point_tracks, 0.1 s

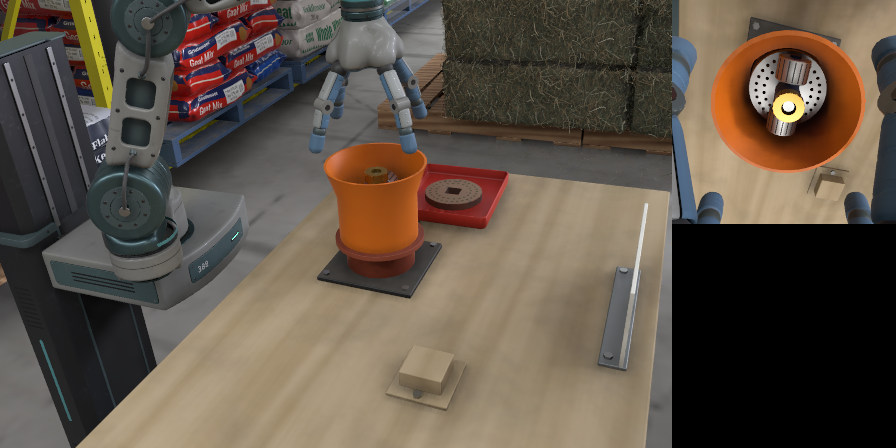R 51 -147 1002, 9 87 49, 54 37 -76, 160, tips 0 -93 157, 94 0 158, 0 93 157, -94 0 158. Base. Camera 605, -8 -87 -48
0: (363.8, 43.7, 0.943)
1: (336.3, 109.2, 1.070)
2: (406.4, 141.2, 0.933)
3: (0.000, -0.093, 0.157)
4: (0.094, 0.000, 0.158)
5: (0.000, 0.093, 0.157)
6: (-0.094, 0.000, 0.158)
base: (0.000, 0.000, 0.000)

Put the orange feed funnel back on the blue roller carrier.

0: (346.1, 21.4, 0.935)
1: (320.2, 90.3, 1.061)
2: (388.6, 119.6, 0.925)
3: (0.000, -0.094, 0.158)
5: (0.000, 0.093, 0.158)
